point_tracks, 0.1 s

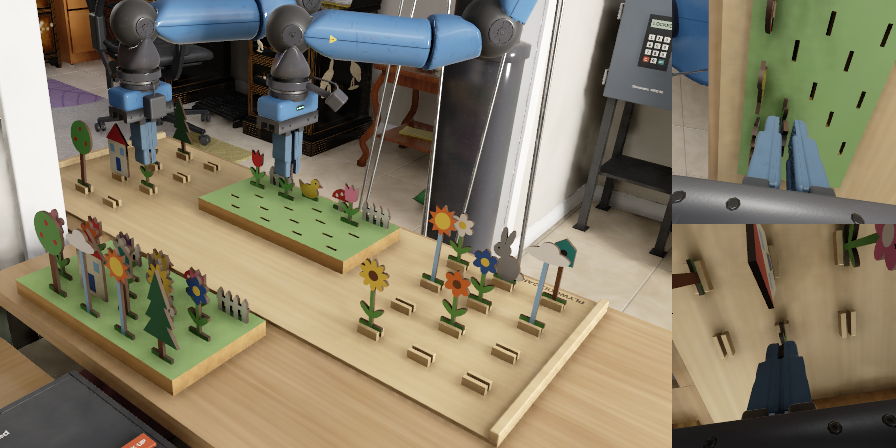R -329 -119 1172, -5 89 46, 62 -33 71, 3. L -82 -96 1132, -6 89 45, -62 33 -71, 12. Base. Camera 516, 5 -89 -45
0: (139.2, 86.2, 1.117)
1: (139.0, 156.0, 1.164)
2: (150.0, 152.6, 1.180)
10: (287.6, 95.5, 1.078)
11: (279.4, 168.1, 1.121)
12: (292.3, 163.0, 1.144)
base: (0.000, 0.000, 0.000)

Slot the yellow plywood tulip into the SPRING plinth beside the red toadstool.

0: (139.3, 73.9, 1.108)
1: (139.9, 144.5, 1.155)
2: (149.5, 141.7, 1.170)
10: (288.5, 81.0, 1.066)
11: (277.0, 156.1, 1.104)
12: (296.1, 149.0, 1.137)
